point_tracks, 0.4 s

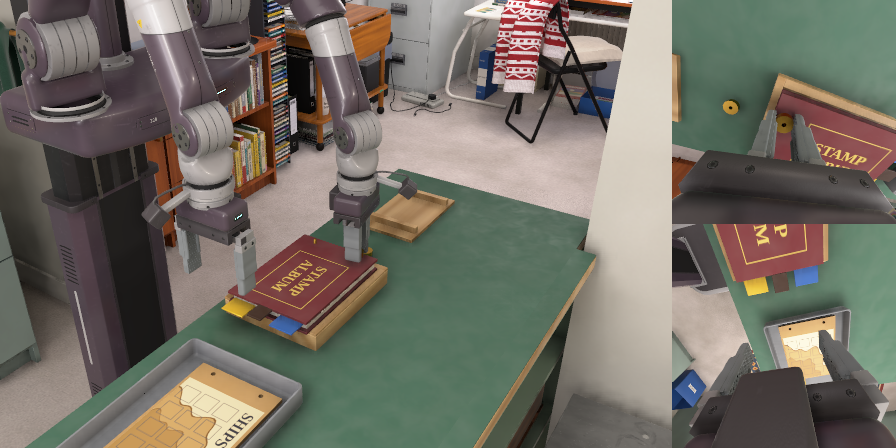R -170 71 1043, 1 87 50, 83 27 -48, 94. L 37 46 1277, 1 87 50, -40 46 -79, 23. Base. Camera 747, -1 -87 -50
0: (209.7, 198.8, 0.983)
1: (189.2, 260.5, 1.070)
2: (248.2, 283.8, 1.015)
10: (356.2, 188.5, 1.217)
11: (351.1, 254.7, 1.260)
12: (360.2, 242.8, 1.294)
base: (0.000, 0.000, 0.000)

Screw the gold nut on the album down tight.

0: (209.5, 198.8, 0.983)
1: (189.1, 260.5, 1.070)
2: (248.1, 283.8, 1.015)
10: (355.9, 188.3, 1.217)
11: (346.0, 255.2, 1.258)
12: (364.9, 242.0, 1.296)
